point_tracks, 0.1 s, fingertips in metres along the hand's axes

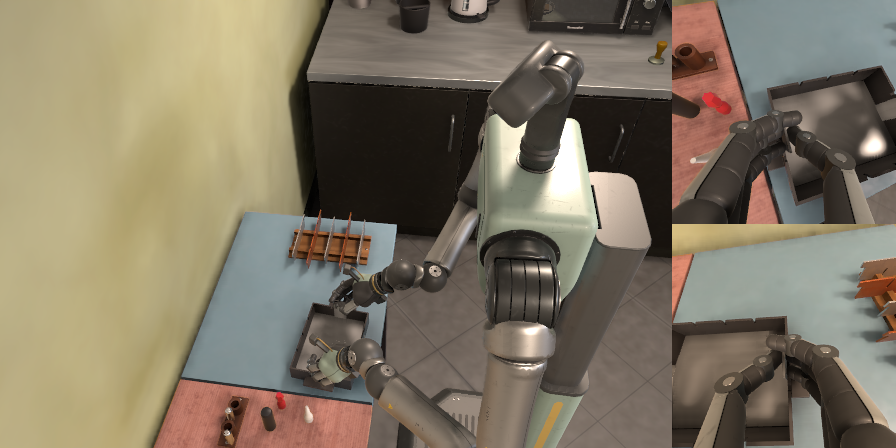R 7 216 1609, -67 38 64, 24 -71 67, 1, tips 0 -10 145, 23 -9 139, 0 9 146, -23 9 146. L -45 359 1470, -47 30 83, 54 -64 54, 2, tips 0 12 145, 23 9 139, 0 -8 147, -23 -3 146. Base. Camera 2208, -5 -69 -72
0: (368.4, 287.7, 1.532)
1: (336.8, 304.0, 1.602)
2: (338.6, 297.9, 1.616)
3 thumb: (0.000, -0.010, 0.145)
4 index: (0.023, -0.009, 0.139)
5 middle: (0.000, 0.009, 0.146)
6 ring: (-0.023, 0.009, 0.146)
10: (339.9, 360.1, 1.370)
11: (319.7, 361.4, 1.476)
12: (314.7, 368.2, 1.464)
13 thumb: (0.000, 0.012, 0.145)
14 index: (0.023, 0.009, 0.139)
15 middle: (0.000, -0.008, 0.147)
16 ring: (-0.023, -0.003, 0.146)
base: (0.000, 0.000, 0.000)

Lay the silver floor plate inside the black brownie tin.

0: (368.3, 287.6, 1.533)
1: (336.5, 304.8, 1.600)
2: (338.8, 297.0, 1.618)
3 thumb: (0.000, -0.014, 0.144)
4 index: (0.023, -0.003, 0.140)
5 middle: (0.000, 0.014, 0.146)
6 ring: (-0.023, 0.014, 0.146)
10: (340.0, 360.2, 1.370)
11: (320.2, 360.8, 1.477)
12: (313.9, 369.5, 1.462)
13 thumb: (0.000, 0.016, 0.144)
14 index: (0.023, 0.003, 0.140)
15 middle: (0.000, -0.013, 0.147)
16 ring: (-0.023, -0.008, 0.146)
